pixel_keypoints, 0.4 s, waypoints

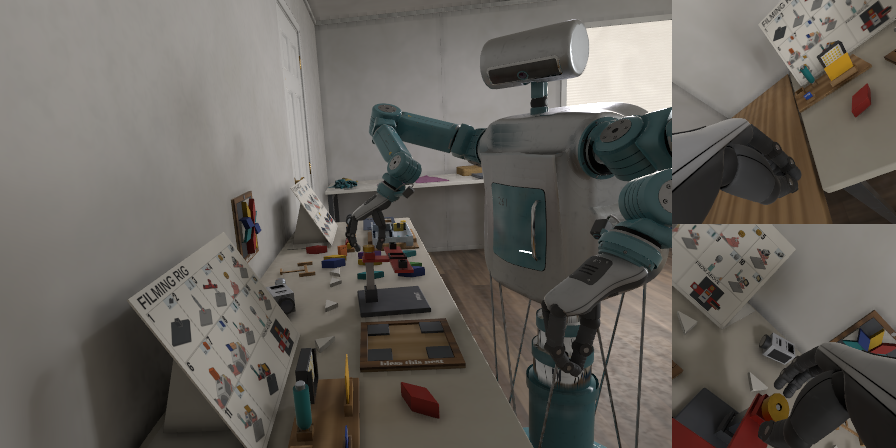R 85 56 1160, 7 98 19, -100 6 7, 40, tips 15 19 125, 24 74 126, 6 74 125. L 299 172 550, 8 98 19, 97 -12 23, 0, tips 14 -44 124, 24 -51 125, 6 -53 125. Base. Camera 454, -8 -98 -19

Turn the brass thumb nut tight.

R528463501538527517523533484t500500500i500500500m500500500 L737566500741700500728705500t501497499i500502500m500502500 B500500500
